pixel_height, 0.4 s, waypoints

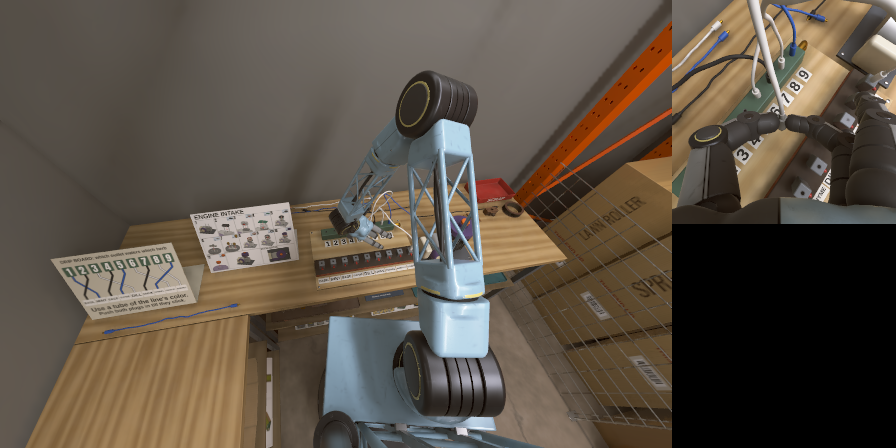R 153 862 621, 46 78 43, 69 -2 -72, 6, tips 0 -18 158, 30 100 175, 0 11 160, -30 97 176. Base. Head 3 53. Camera 1004, 0 80 60, 100 0 0

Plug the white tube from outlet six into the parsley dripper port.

R396247147541492462494t500516489i500500500m500476483r500500500 B500500500
